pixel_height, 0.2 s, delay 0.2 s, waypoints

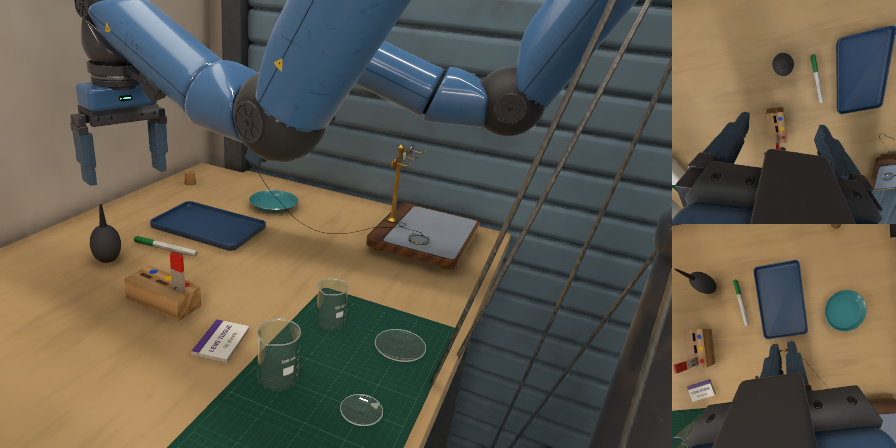R -114 303 902, -33 93 14, 38 0 92, 11. L -290 290 761, 0 100 0, 73 0 68, 94. Base. Camera 470, 3 43 90, 100 -7 0

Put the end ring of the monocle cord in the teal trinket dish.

R258152169500500501498 L125166182500500500500
